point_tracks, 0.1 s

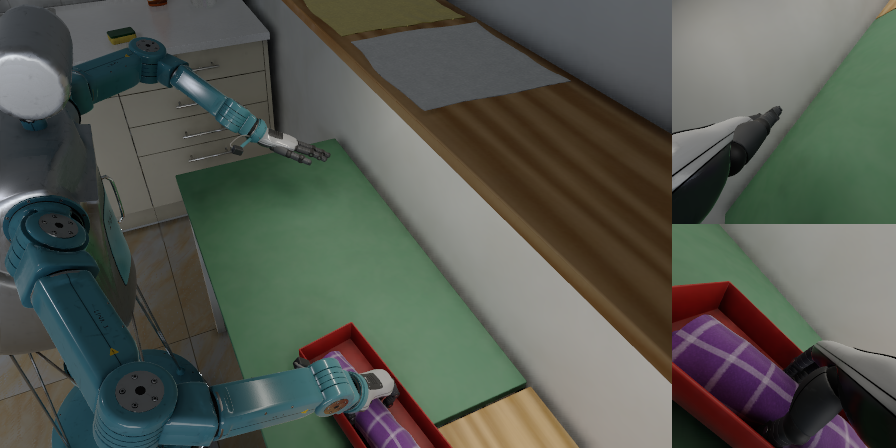R 65 351 962, -1 74 67, 84 -35 40, 47, tips 14 4 124, 21 66 126, 3 67 126. L -123 -148 1393, 18 71 68, -98 20 6, 30, tips 56 -104 74, 27 -144 97, 4 -154 102. Base. Camera 938, 1 -74 -68
0: (372.7, 372.5, 0.881)
1: (354.3, 415.2, 0.949)
2: (383.1, 397.5, 0.976)
3: (0.014, 0.004, 0.124)
4: (0.021, 0.066, 0.126)
5: (0.003, 0.067, 0.126)
10: (279.4, 133.5, 1.312)
11: (281.9, 171.3, 1.395)
12: (299.4, 167.6, 1.392)
13: (0.056, -0.104, 0.074)
14: (0.027, -0.144, 0.097)
15: (0.004, -0.154, 0.102)
base: (0.000, 0.000, 0.000)

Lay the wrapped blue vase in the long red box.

0: (372.3, 374.3, 0.884)
1: (357.2, 414.8, 0.954)
2: (379.6, 401.1, 0.975)
3: (0.017, 0.041, 0.119)
4: (0.020, 0.040, 0.117)
5: (0.004, 0.054, 0.121)
10: (279.4, 133.4, 1.312)
11: (281.8, 171.2, 1.395)
12: (299.4, 167.5, 1.392)
14: (0.027, -0.144, 0.096)
